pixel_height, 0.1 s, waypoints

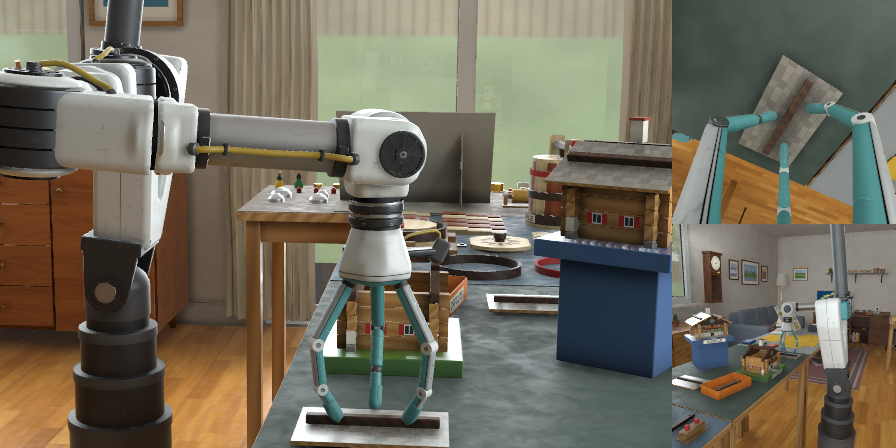R 45 392 1139, 0 100 0, -10 0 -100, 59, tips 0 -20 200, 38 23 200, -38 22 200. Base. Camera 425, 0 16 99, 100 -1 0

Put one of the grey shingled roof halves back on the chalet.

R373411025500500500499t500499500i500500500m500500500 B500501500
